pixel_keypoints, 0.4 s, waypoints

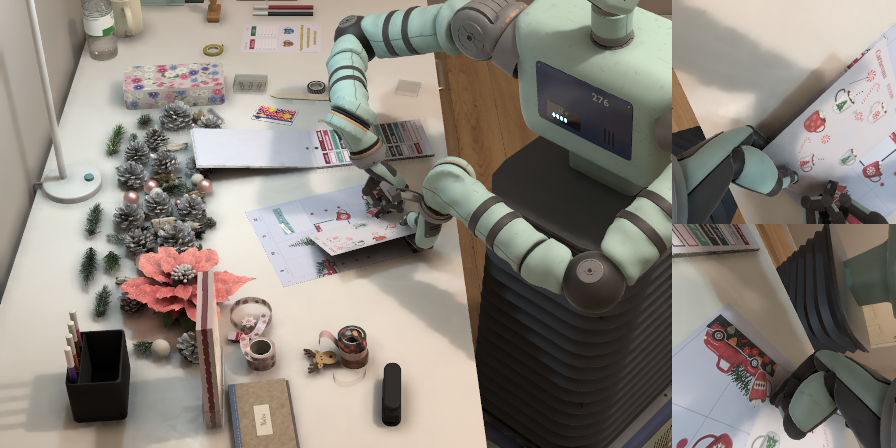R 83 -15 2030, -21 90 39, 97 15 17, 0, tips 18 37 68, 16 33 101, 5 37 63. L 122 3 1982, -40 -16 90, -22 -94 -26, 0, tips 13 -34 104, 18 -40 105, 4 -41 104. Camera 1300, 0 -77 -64

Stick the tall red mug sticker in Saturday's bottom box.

R558396505538485505549487505t500500500i500500500m500500500 L600519500566494500568509500t506466479i496527482m500511493
